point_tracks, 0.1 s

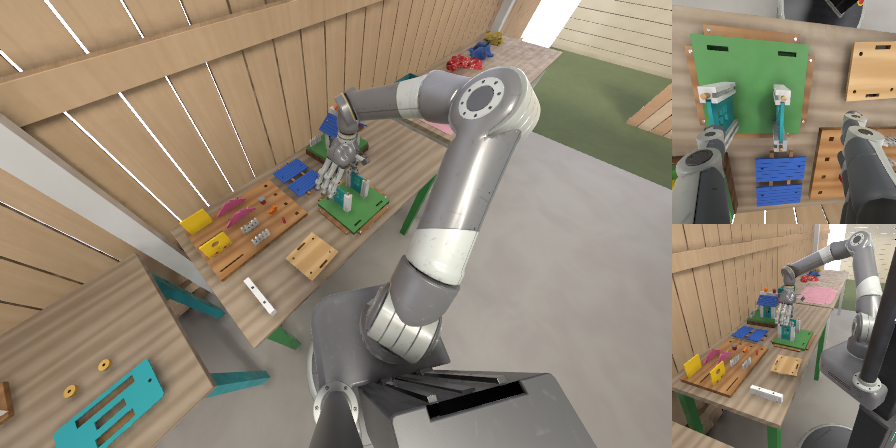R 18 -172 870, -9 61 79, -69 53 -49, 152, tips 0 -93 176, 30 89 181, 0 90 178, -30 91 178. Base. Camera 813, 0 -54 -84
0: (343.3, 152.3, 0.775)
1: (354.1, 169.6, 0.912)
2: (323.6, 188.9, 0.828)
3: (0.000, -0.093, 0.176)
4: (0.030, 0.089, 0.181)
5: (0.000, 0.090, 0.178)
6: (-0.030, 0.091, 0.178)
base: (0.000, 0.000, 0.000)

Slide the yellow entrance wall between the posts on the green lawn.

0: (341.8, 151.9, 0.770)
1: (352.4, 169.8, 0.904)
2: (323.0, 187.9, 0.827)
3: (0.000, -0.083, 0.176)
4: (0.030, 0.080, 0.178)
5: (0.000, 0.080, 0.178)
6: (-0.030, 0.081, 0.178)
